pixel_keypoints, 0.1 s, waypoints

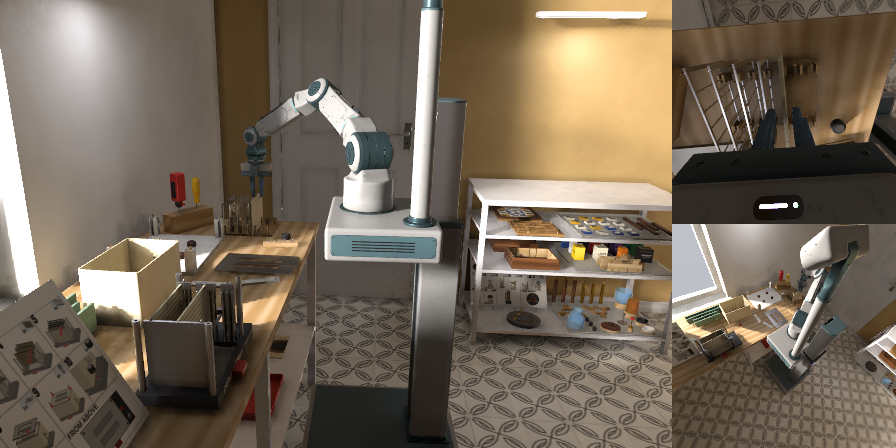R -305 -117 2047, -1 96 29, 100 3 -7, 20. Base. Camera 623, 1 -96 -29

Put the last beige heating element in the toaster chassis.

R420411501416456501426457501 B500500500
